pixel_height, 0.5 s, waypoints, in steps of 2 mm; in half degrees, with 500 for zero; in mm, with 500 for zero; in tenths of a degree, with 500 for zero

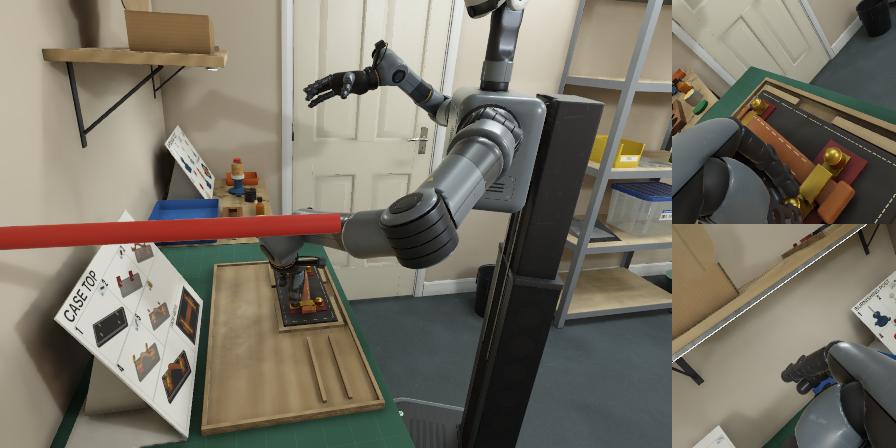R -22 110 1181, -51 40 -77, -82 5 57, 96, tips 17 -13 122, 29 106 123, 6 107 125, -18 107 121. L -75 565 878, 0 100 -2, -7 -2 -100, 6, tips 17 -37 124, 25 -59 125, 6 -59 125, -13 -40 62. Base. Camera 1440, 2 38 92, 100 -5 0

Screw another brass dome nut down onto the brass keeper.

R324093665500500500500 L293297437501627497494t501489496i500507498m500508497r500499497 B500500500
